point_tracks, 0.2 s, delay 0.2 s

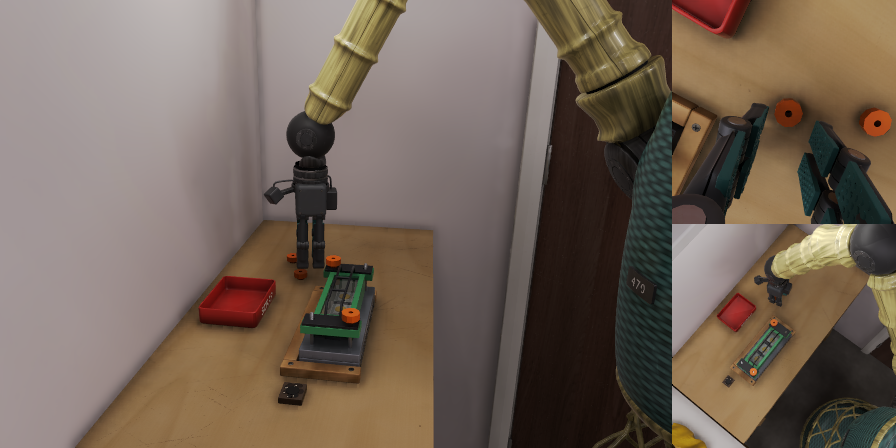R -50 58 1126, -2 94 33, -7 -33 94, 39. Camera 1364, 1 -94 -34
0: (309.5, 193.3, 1.086)
1: (309.7, 259.1, 1.098)
2: (308.8, 247.5, 1.153)

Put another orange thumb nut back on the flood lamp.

0: (309.7, 203.3, 1.092)
1: (310.6, 268.6, 1.104)
2: (308.9, 256.6, 1.159)
